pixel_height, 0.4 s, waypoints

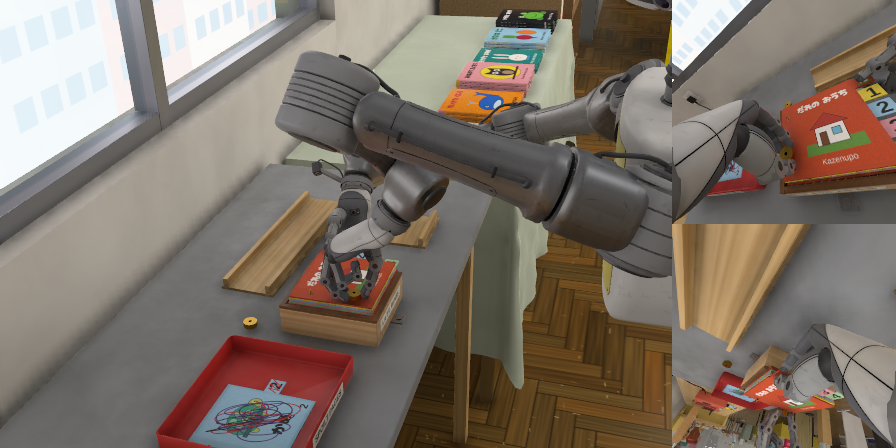R -52 748 1299, -34 -2 -94, 12 99 -7, 0, tips 18 44 132, 18 57 133, 7 48 68, -11 46 60. L -9 729 1122, 0 100 0, 100 0 -2, 16, tips 16 -33 134, 26 -65 135, 7 -65 134, -11 -47 60. Base. Camera 816, -3 47 88, 100 5 0

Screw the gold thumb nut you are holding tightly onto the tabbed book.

R329249069501500501500t505532482i505475487m500499501r500498502 L354290087500568500502t500501500i500499500m500499500r500501500 B500500500
